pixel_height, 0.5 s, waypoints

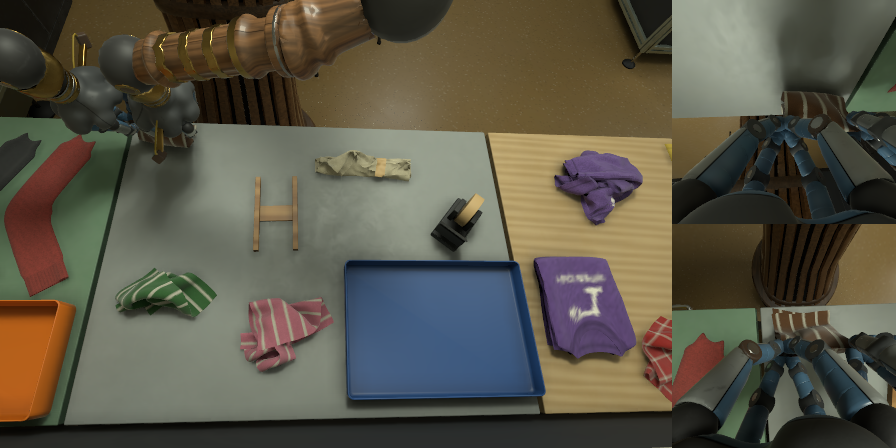R -428 699 519, 10 94 33, 70 17 -69, 4, tips 0 -11 180, 11 -2 180, -1 13 183, -10 2 184. L -306 698 520, -9 94 34, -69 19 -70, 1, tips 0 12 179, 8 1 180, -1 -9 181, -12 -1 180. Base. Camera 800, 6 93 37, 100 -7 0

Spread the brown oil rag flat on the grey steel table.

R129141071507500500496t500528481i464502472m501456467r545497468 L183143072506498499499t500475483i463499470m501538470r537501473
